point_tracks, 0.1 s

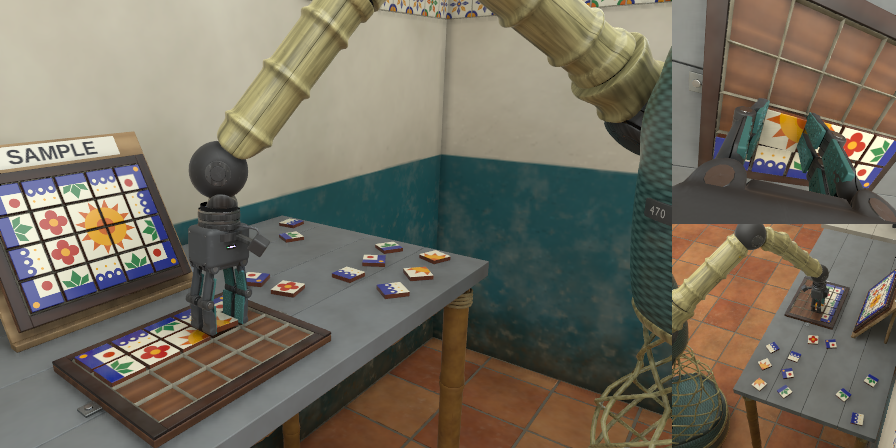R -185 144 827, -4 97 22, -63 14 -76, 49. Base. Camera 410, -1 -96 -28
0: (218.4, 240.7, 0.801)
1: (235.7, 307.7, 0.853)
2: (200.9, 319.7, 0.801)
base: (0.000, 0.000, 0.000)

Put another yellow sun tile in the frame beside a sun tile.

0: (218.4, 242.1, 0.802)
1: (233.8, 309.6, 0.851)
2: (202.9, 320.3, 0.804)
